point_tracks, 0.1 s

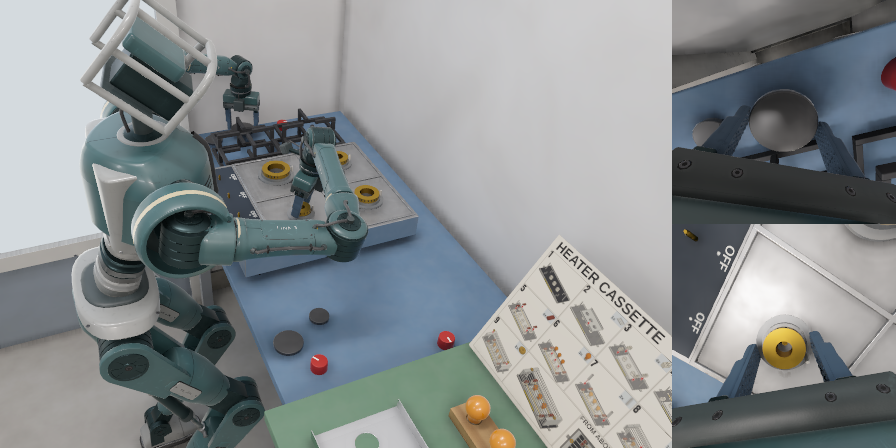R -89 -49 1567, -25 71 66, 37 -57 74, 59. L -309 -324 2024, -5 78 62, 99 11 -5, 77. Base. Camera 1066, 6 -78 -62
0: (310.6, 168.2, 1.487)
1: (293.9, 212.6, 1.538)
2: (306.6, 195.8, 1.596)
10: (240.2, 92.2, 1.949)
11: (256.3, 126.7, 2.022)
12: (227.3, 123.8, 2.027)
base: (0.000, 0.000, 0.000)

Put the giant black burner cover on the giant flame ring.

0: (310.5, 167.5, 1.486)
1: (293.8, 212.0, 1.536)
2: (306.6, 195.1, 1.595)
10: (239.6, 74.8, 1.911)
11: (254.4, 110.4, 1.984)
12: (228.2, 107.9, 1.988)
